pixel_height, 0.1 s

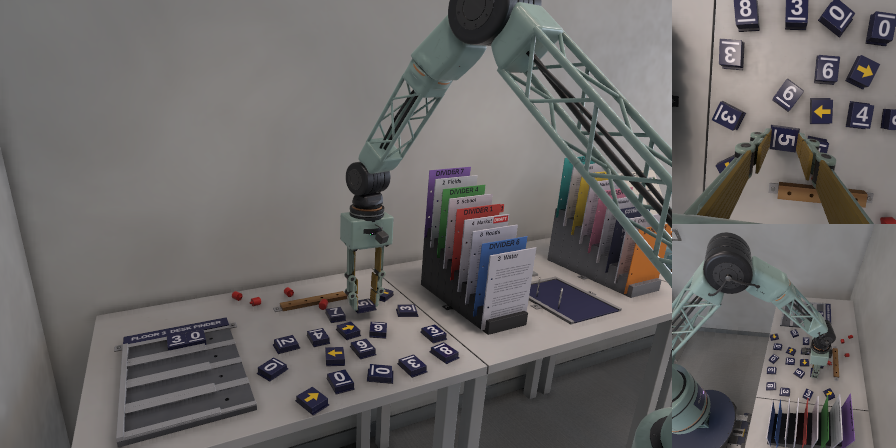R 79 581 1106, -1 100 0, -94 -1 -35, 49. Base. Camera 639, 0 31 95, 100 0 0

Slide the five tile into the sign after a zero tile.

R350295071500518500491
